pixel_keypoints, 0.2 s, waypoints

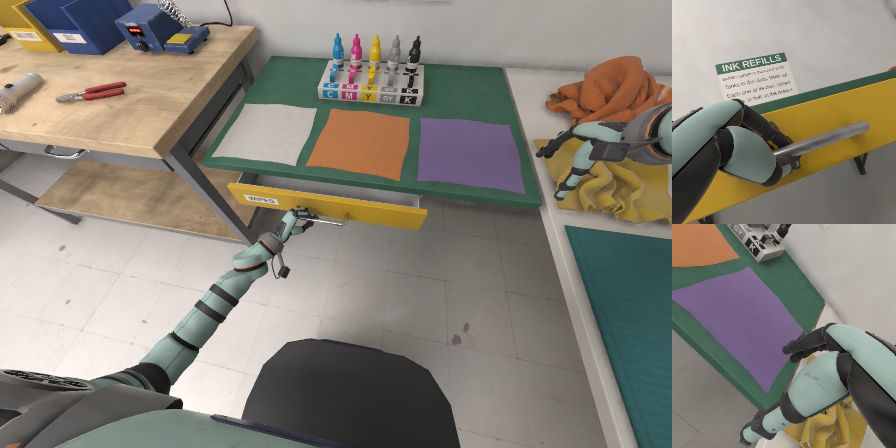R 367 -88 379, 5 50 87, 17 -86 48, 81, tips 13 -8 104, 18 86 105, 3 86 106. L -60 -15 619, 77 -17 62, -9 93 36, 0, tips 13 -36 102, 17 -42 105, 3 -35 101. Base. Head 10 46. Camera 1243, -4 -49 -87

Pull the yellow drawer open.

R792320498724454502707392495t500500500i500500500m500500500 L434509479475502481476492481t505471483i498525485m501504498 B500500500
